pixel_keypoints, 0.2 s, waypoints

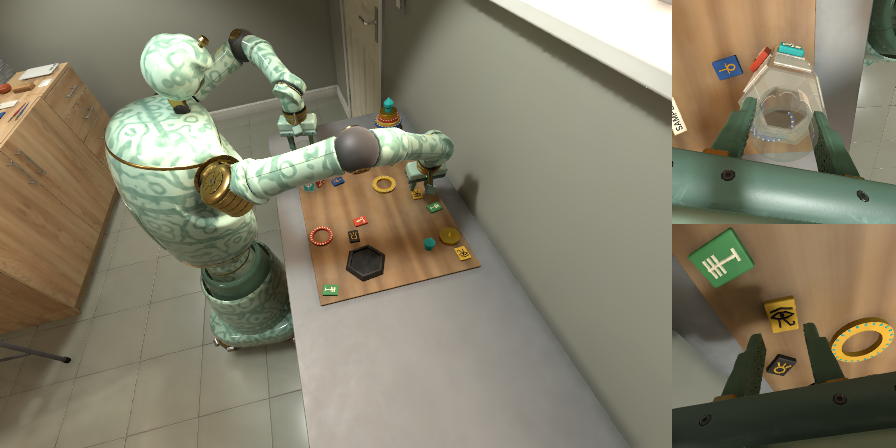R 270 -124 990, 5 36 93, -98 19 -2, 38. L -104 -239 997, 11 62 78, -99 0 13, 52. Base. Camera 787, -11 -62 -78

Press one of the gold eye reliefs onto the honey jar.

R589413503590440502573444504 L461343505459392504477391505 B500500500
